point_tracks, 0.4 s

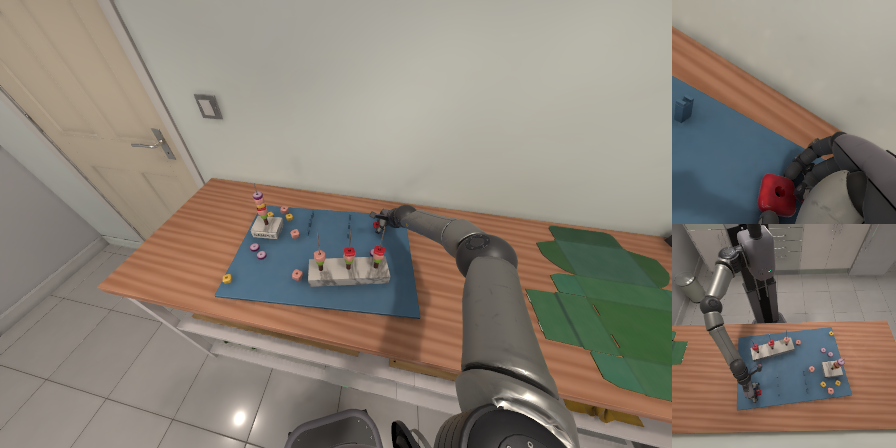R 158 7 863, -36 59 73, 24 -69 68, 21, tips 14 16 91, 14 62 92, 6 37 62, -8 34 55. Base. Camera 635, 0 -70 -72
0: (393.0, 204.9, 0.776)
1: (375.3, 228.7, 0.849)
2: (376.5, 221.3, 0.877)
3: (0.014, 0.016, 0.091)
4: (0.014, 0.062, 0.092)
5: (0.006, 0.037, 0.062)
6: (-0.008, 0.034, 0.055)
base: (0.000, 0.000, 0.000)

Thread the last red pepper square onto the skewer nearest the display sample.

0: (392.4, 205.5, 0.778)
1: (374.9, 228.7, 0.853)
2: (376.0, 222.2, 0.877)
3: (0.014, 0.017, 0.091)
4: (0.014, 0.056, 0.092)
